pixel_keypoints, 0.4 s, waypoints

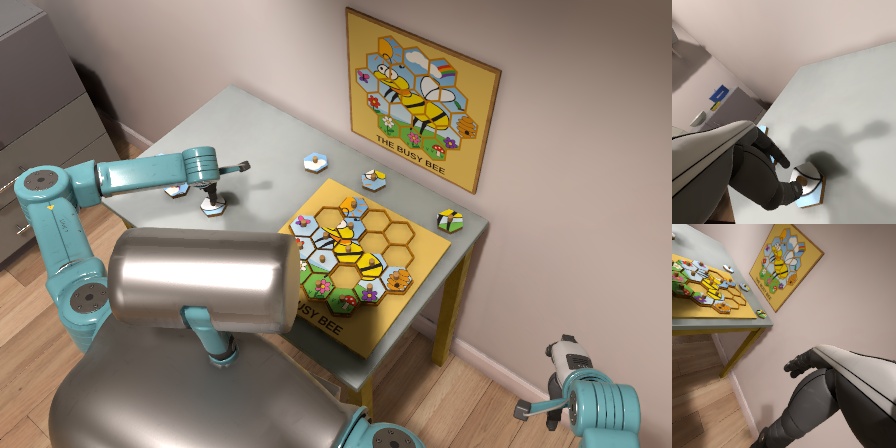R 339 253 928, 5 59 80, 24 -79 57, 96, tips 15 -12 123, 21 106 124, 4 106 125. L -295 -72 1383, 6 60 80, 52 67 -54, 13, tips 16 -27 124, 15 -67 126, 6 -44 74. Base. Camera 1104, -5 -60 -80

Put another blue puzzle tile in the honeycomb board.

L363406508377463509372452506t500499501i500504499m500500499 B500500500
